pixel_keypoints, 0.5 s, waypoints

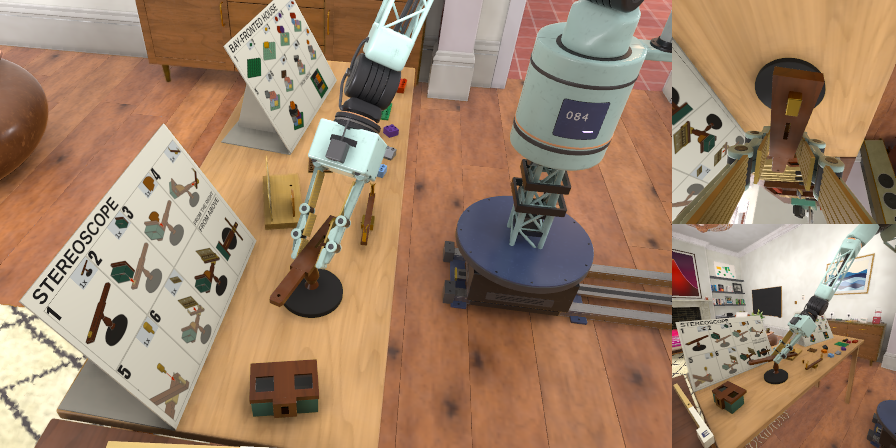R -44 52 1010, -33 94 -1, 89 31 -33, 37. Camera 822, 2 -75 -66

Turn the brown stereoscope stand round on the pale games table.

R501447492466528493487542495
